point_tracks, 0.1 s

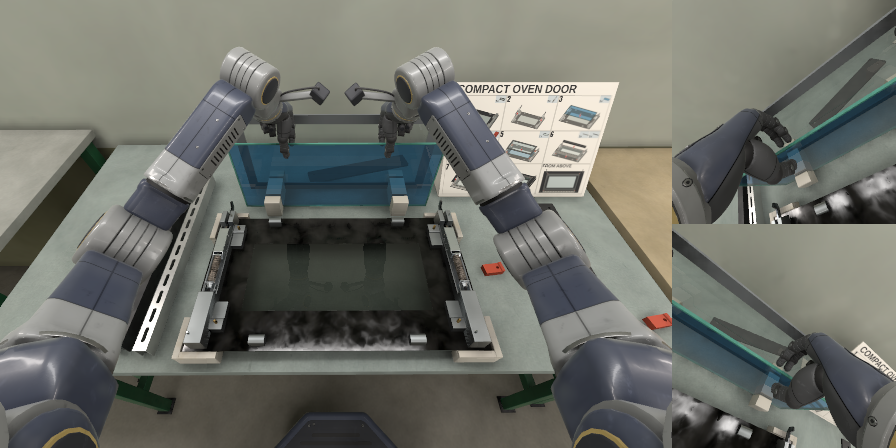R 116 -177 682, 0 62 78, 0 -78 62, 26, tips 15 26 124, 24 67 125, 6 68 125, -10 41 66, -21 39 59. L -112 -176 681, 1 62 78, 1 78 -62, 27, tips 15 -26 124, 24 -67 125, 6 -68 125, -10 -40 66, -21 -39 60. Base. Head 0 51. Camera 1455, 0 -62 -78
0: (394.1, 94.8, 0.588)
1: (387.2, 151.8, 0.667)
2: (384.9, 139.2, 0.696)
3: (0.015, 0.026, 0.124)
4: (0.024, 0.067, 0.125)
5: (0.006, 0.068, 0.125)
6: (-0.010, 0.041, 0.066)
7: (-0.021, 0.039, 0.059)
10: (277.5, 94.9, 0.587)
11: (284.9, 152.0, 0.666)
12: (286.8, 139.3, 0.695)
13: (0.015, -0.026, 0.124)
14: (0.024, -0.067, 0.125)
15: (0.006, -0.068, 0.125)
16: (-0.010, -0.040, 0.066)
17: (-0.021, -0.039, 0.060)
base: (0.000, 0.000, 0.000)
head: (-0.001, 0.895)

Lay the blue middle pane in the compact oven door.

0: (393.8, 96.0, 0.590)
1: (387.0, 152.6, 0.670)
2: (384.7, 140.0, 0.698)
6: (-0.010, 0.040, 0.066)
10: (277.8, 96.1, 0.589)
11: (285.1, 152.8, 0.669)
12: (287.0, 140.2, 0.697)
16: (-0.011, -0.040, 0.066)
